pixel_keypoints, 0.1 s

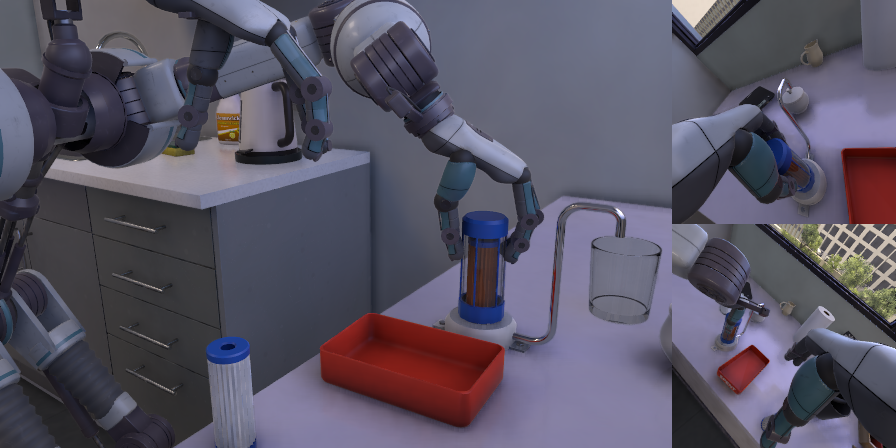R -85 -87 579, 2 96 28, 94 7 -33, 119, tips 21 -14 152, 30 130 154, 6 130 155. L 189 28 747, 2 97 26, -100 0 6, 45, tips 21 -23 153, 30 -89 154, 5 -88 154. Camera 367, -2 -96 -28

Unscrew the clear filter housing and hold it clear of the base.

R404175499353366500479371500 L651394499630538484662529516t504462489i499525493m501512496
